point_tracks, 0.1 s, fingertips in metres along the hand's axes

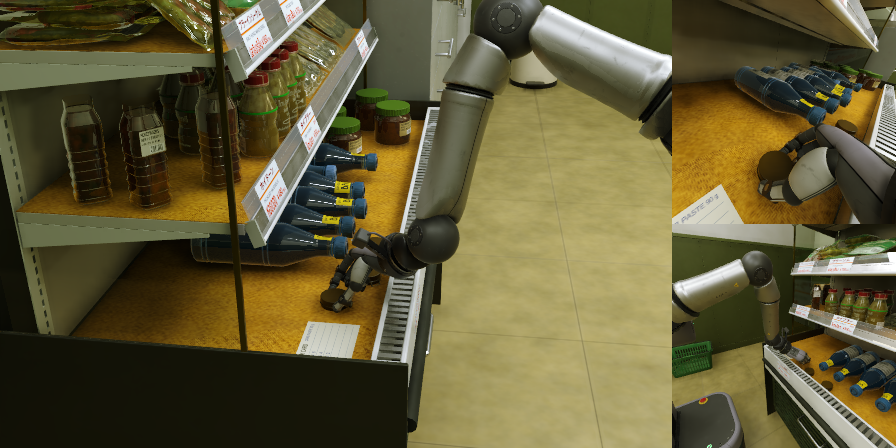R 0 107 1193, -59 77 25, -18 -42 89, 24, tips 13 13 105, 13 62 105, 5 37 59, -9 34 53. Camera 1169, -2 -90 -43
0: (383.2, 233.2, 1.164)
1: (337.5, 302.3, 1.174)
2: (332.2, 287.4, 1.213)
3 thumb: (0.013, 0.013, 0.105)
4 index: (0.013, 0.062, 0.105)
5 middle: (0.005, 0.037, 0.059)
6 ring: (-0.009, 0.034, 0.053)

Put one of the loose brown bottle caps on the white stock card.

0: (384.4, 226.2, 1.155)
1: (337.4, 293.3, 1.171)
2: (333.9, 283.7, 1.197)
3 thumb: (0.014, 0.027, 0.103)
4 index: (0.015, 0.049, 0.103)
5 middle: (0.005, 0.037, 0.057)
6 ring: (-0.009, 0.034, 0.051)
